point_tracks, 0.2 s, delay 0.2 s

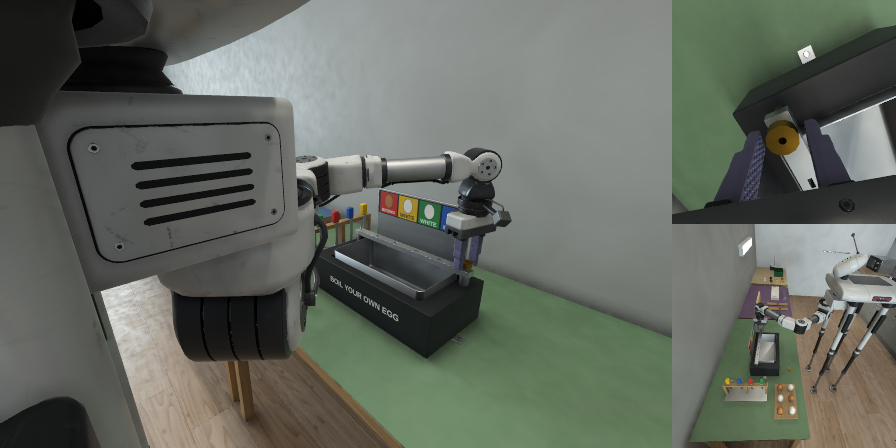R 301 87 725, 1 94 33, -89 16 -43, 37. Base. Camera 1275, -1 -94 -33
0: (472.2, 211.3, 0.685)
1: (473.6, 258.1, 0.737)
2: (456.0, 263.4, 0.712)
base: (0.000, 0.000, 0.000)

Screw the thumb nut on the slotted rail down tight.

0: (472.2, 211.4, 0.685)
1: (472.9, 259.8, 0.730)
2: (456.9, 261.9, 0.720)
